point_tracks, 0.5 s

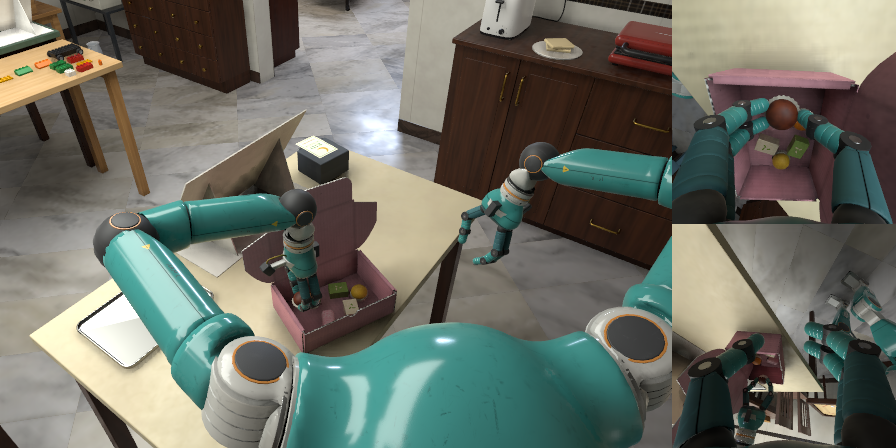R 294 51 1083, -38 72 58, 49 69 -54, 44, tips 0 -31 145, 12 30 147, -12 30 147. L -74 153 1075, -1 77 63, -49 -56 67, 29, tips 0 23 145, 12 -24 146, -12 -24 146. Base. Camera 897, 1 -77 -64
0: (503.8, 205.5, 1.014)
1: (462.4, 236.5, 1.101)
2: (481.3, 257.7, 1.066)
3: (0.000, -0.031, 0.145)
4: (0.012, 0.030, 0.147)
5: (-0.012, 0.030, 0.147)
10: (298.4, 253.3, 0.998)
11: (295.2, 287.2, 1.091)
12: (305.5, 302.3, 1.058)
13: (0.000, 0.023, 0.145)
14: (0.012, -0.024, 0.146)
15: (-0.012, -0.024, 0.146)
base: (0.000, 0.000, 0.000)

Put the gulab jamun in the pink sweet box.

0: (503.6, 205.6, 1.014)
1: (462.2, 236.5, 1.100)
2: (481.1, 257.8, 1.066)
3: (0.000, -0.030, 0.145)
4: (0.012, 0.031, 0.147)
10: (300.7, 275.1, 1.037)
11: (299.4, 307.9, 1.126)
12: (306.4, 318.6, 1.103)
13: (0.000, 0.017, 0.144)
14: (0.012, -0.017, 0.145)
15: (-0.012, -0.018, 0.145)
